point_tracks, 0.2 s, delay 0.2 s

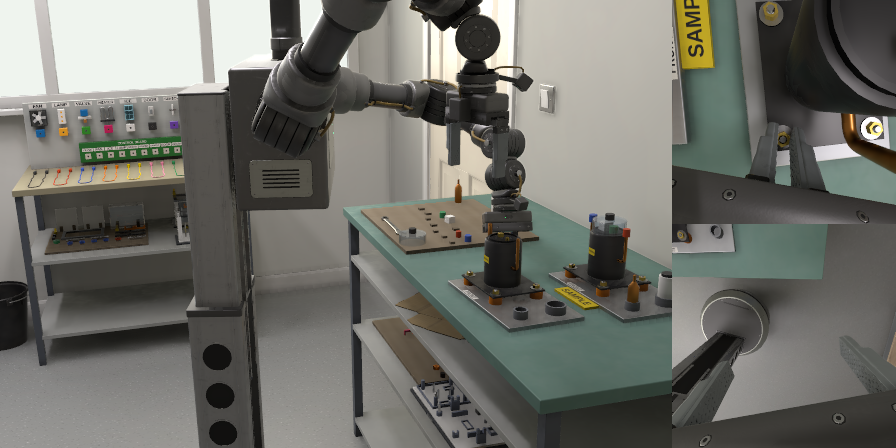R 235 -101 1313, 3 96 28, 47 23 -85, 110. L 411 91 1854, 3 100 -7, -100 3 3, 13. Base. Camera 666, -3 -96 -28
0: (475.8, 91.4, 1.280)
1: (451.5, 156.9, 1.369)
2: (499.5, 169.6, 1.258)
10: (505.6, 211.1, 1.862)
11: (500.5, 261.5, 1.854)
12: (514.6, 261.1, 1.853)
base: (0.000, 0.000, 0.000)

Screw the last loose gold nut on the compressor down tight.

0: (476.0, 91.4, 1.280)
1: (451.7, 157.0, 1.369)
2: (499.8, 169.7, 1.258)
10: (514.9, 212.1, 1.856)
11: (501.0, 260.8, 1.862)
12: (512.8, 262.8, 1.846)
